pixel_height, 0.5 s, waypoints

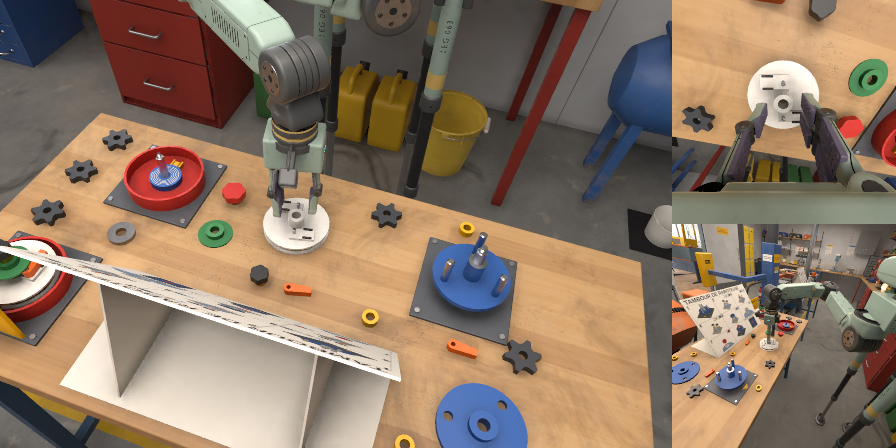R -33 611 539, 0 100 0, -100 0 8, 43. Camera 680, 4 78 63, 100 -5 0

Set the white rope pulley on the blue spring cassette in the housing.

R295210046500500499460
